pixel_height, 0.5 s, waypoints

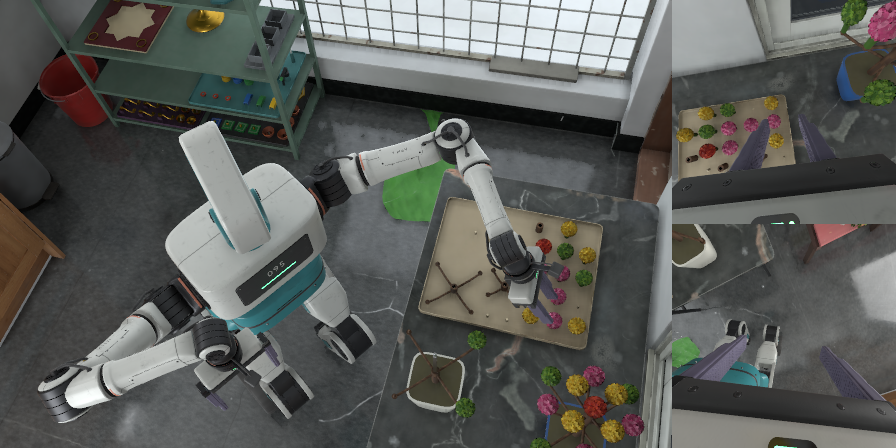R -372 1342 425, 0 100 0, -77 0 -64, 128. L 292 1471 612, 42 90 -14, -32 0 -95, 51. Base. Camera 1671, -12 85 51, 99 14 0

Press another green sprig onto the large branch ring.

R247381329500500500500 L587267116501498502500 B500500500
